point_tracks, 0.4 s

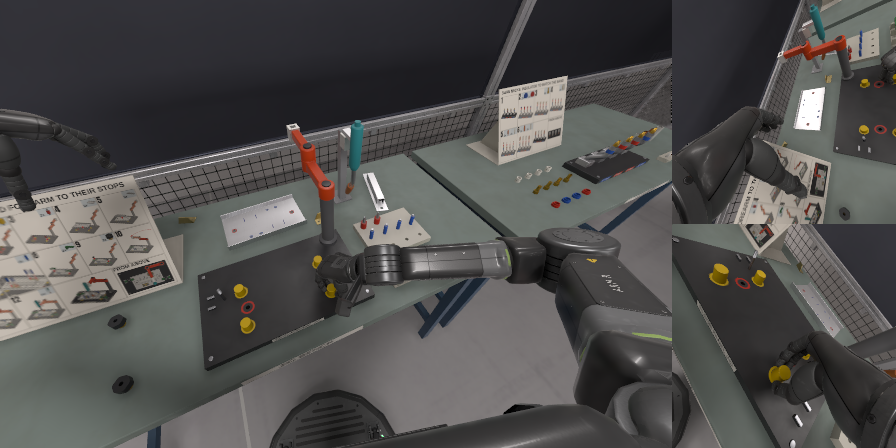R -12 168 629, -3 66 75, -81 -45 37, 21, tips 15 27 125, 23 63 126, 5 63 126, -10 43 56, -22 42 51. L -428 -68 393, 0 68 74, -44 66 -61, 96, tips 15 12 123, 21 -106 124, 4 -106 125, -13 -107 122, -28 -104 102. Base. Head -9 47. Camera 613, 0 -68 -73
0: (331.3, 262.8, 0.539)
1: (336.7, 292.4, 0.622)
2: (324.1, 283.7, 0.637)
3: (0.015, 0.027, 0.125)
4: (0.023, 0.063, 0.126)
5: (0.005, 0.063, 0.126)
6: (-0.010, 0.043, 0.056)
7: (-0.022, 0.042, 0.051)
10: (-8.3, 102.9, 0.304)
11: (25.1, 202.4, 0.357)
12: (105.4, 162.1, 0.428)
13: (0.015, 0.012, 0.123)
14: (0.021, -0.106, 0.124)
15: (0.004, -0.106, 0.125)
16: (-0.013, -0.107, 0.122)
17: (-0.028, -0.104, 0.102)
base: (0.000, 0.000, 0.000)
head: (-0.155, 0.819)

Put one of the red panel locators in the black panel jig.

0: (331.7, 262.5, 0.540)
1: (338.2, 292.9, 0.621)
2: (323.3, 282.7, 0.638)
3: (0.015, 0.025, 0.125)
4: (0.023, 0.068, 0.126)
5: (0.006, 0.068, 0.125)
6: (-0.010, 0.041, 0.064)
7: (-0.021, 0.040, 0.057)
10: (-8.1, 102.9, 0.304)
11: (25.1, 202.4, 0.357)
12: (105.4, 162.1, 0.428)
